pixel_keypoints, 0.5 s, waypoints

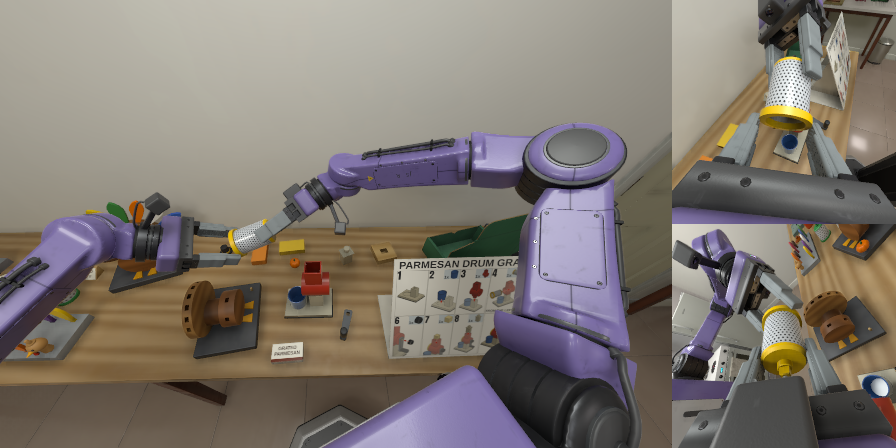R -147 18 478, -81 59 0, -5 -8 100, 52. L -221 46 477, 79 10 61, 32 78 -54, 59. Base. Camera 1547, 0 -71 -71

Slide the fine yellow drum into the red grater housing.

R476462501424515474436507524 L325526501397552506395512495 B500500500
